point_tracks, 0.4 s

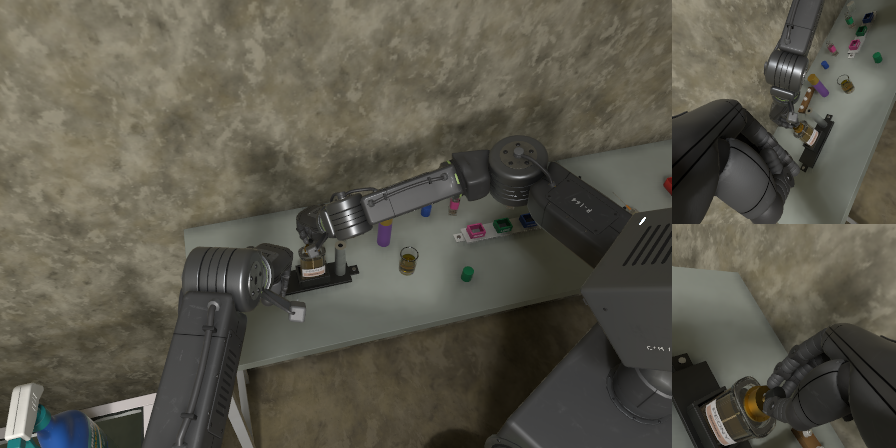R -51 35 1100, -2 59 81, -63 -63 45, 7, tips 13 29 104, 20 48 105, 5 49 105, -9 36 47, -18 35 42. L -80 98 754, 0 63 78, -27 75 -60, 0, tips 17 -37 67, 14 -40 105, 5 -37 63, -8 -34 56, -18 -33 50. Base. Camera 1902, 0 -63 -78
0: (309.2, 204.5, 1.002)
1: (314.4, 244.2, 1.094)
2: (306.6, 235.9, 1.106)
3: (0.013, 0.029, 0.104)
4: (0.020, 0.048, 0.105)
5: (0.005, 0.049, 0.105)
6: (-0.009, 0.036, 0.047)
7: (-0.018, 0.035, 0.042)
10: (271.0, 241.5, 0.660)
11: (276.6, 298.0, 0.748)
12: (281.3, 286.3, 0.760)
13: (0.017, -0.037, 0.067)
14: (0.014, -0.040, 0.105)
15: (0.005, -0.037, 0.063)
16: (-0.008, -0.034, 0.056)
17: (-0.018, -0.033, 0.050)
base: (0.000, 0.000, 0.000)

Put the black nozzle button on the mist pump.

0: (309.3, 204.8, 1.004)
1: (315.5, 245.4, 1.094)
2: (305.9, 235.2, 1.108)
3: (0.013, 0.027, 0.105)
4: (0.020, 0.051, 0.105)
5: (0.005, 0.053, 0.106)
6: (-0.009, 0.035, 0.047)
10: (270.9, 241.4, 0.660)
11: (276.5, 297.9, 0.748)
12: (281.2, 286.3, 0.760)
14: (0.014, -0.041, 0.106)
15: (0.005, -0.037, 0.064)
